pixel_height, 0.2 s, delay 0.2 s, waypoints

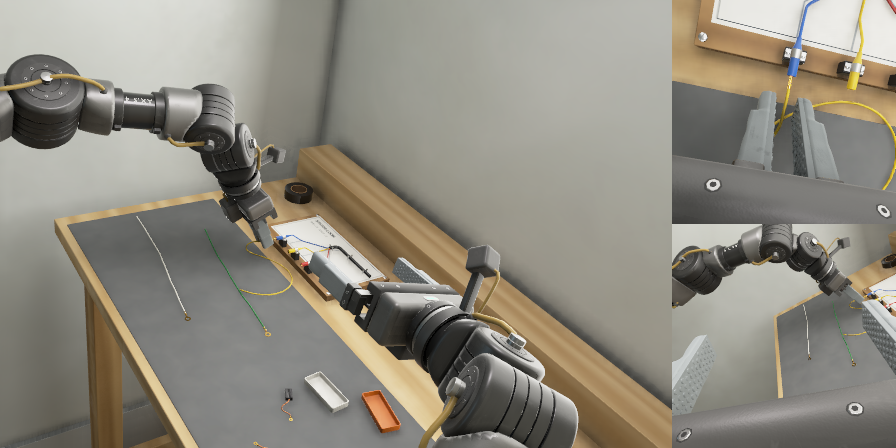R 94 444 662, -51 7 86, 83 27 48, 110. L -33 701 1105, 34 91 22, 55 0 -83, 14. Camera 738, 7 51 86, 99 -14 0

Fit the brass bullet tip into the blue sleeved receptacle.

R362266294 L259225063500500499509
